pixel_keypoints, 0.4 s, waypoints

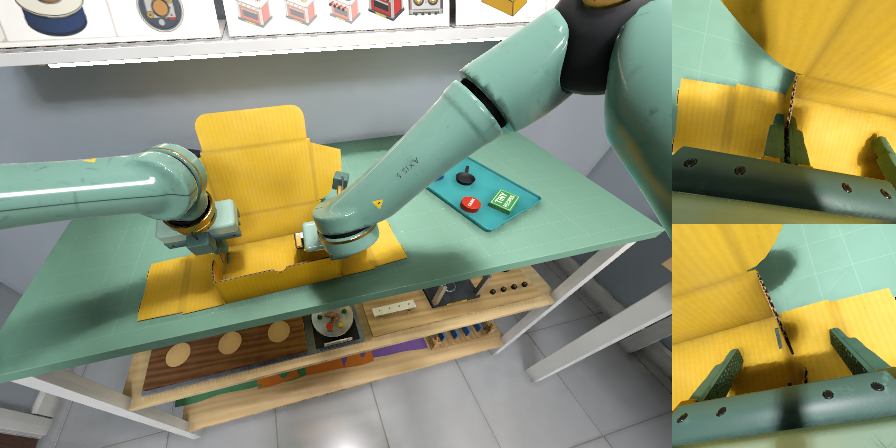R -13 32 555, -13 16 98, 98 -16 15, 110. L -220 43 505, -8 45 89, 97 -17 17, 3. Base. Head -11 46. Camera 437, 0 -70 -71

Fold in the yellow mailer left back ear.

R499517520463533518523519515 L366501544394543531385545533 B500500500
